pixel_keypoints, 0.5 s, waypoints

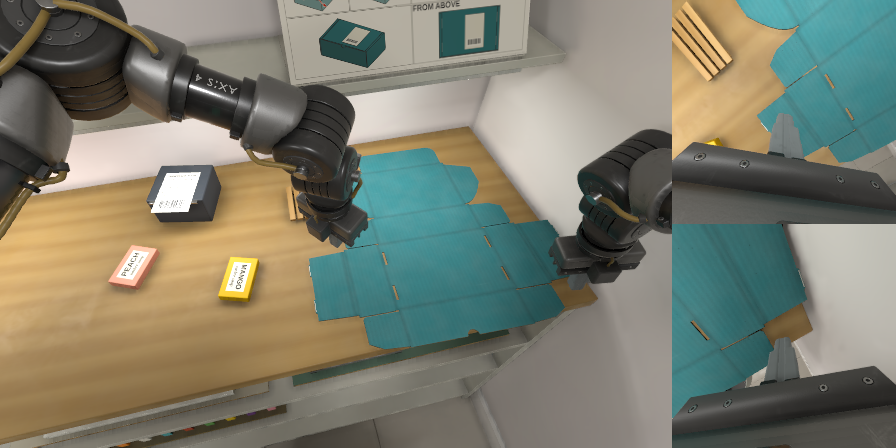R 433 104 629, 23 61 76, 97 -12 -19, 0. L 1 28 644, 7 48 87, 78 52 -35, 0. Base. Camera 1471, -2 -62 -79

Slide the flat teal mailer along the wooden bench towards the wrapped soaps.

R760529501 L495475593502511594492510584 B500500500
